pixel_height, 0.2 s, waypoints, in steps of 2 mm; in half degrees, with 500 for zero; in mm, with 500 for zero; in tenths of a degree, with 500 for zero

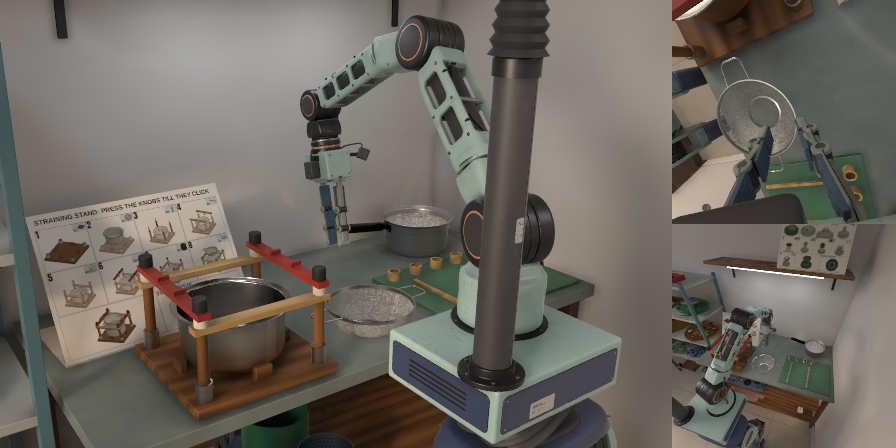R 6 515 1468, 13 97 -20, -50 24 83, 34. Base. Camera 1551, 0 32 95, 100 -1 0

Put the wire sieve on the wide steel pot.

R341253495500494500500
